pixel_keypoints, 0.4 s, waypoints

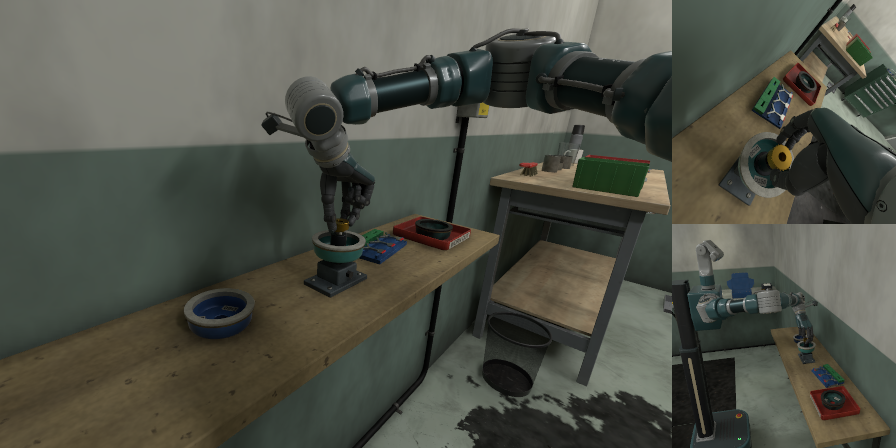R 7 -6 642, -4 95 32, 57 -24 79, 35, tips 12 20 124, 23 71 125, 6 69 124, -10 43 56, -22 42 51. Base. Camera 1165, 5 -95 -31

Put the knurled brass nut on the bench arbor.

R506396501508501491499487509t500501500i500501500m500502500r500499502l501499501 B500500500
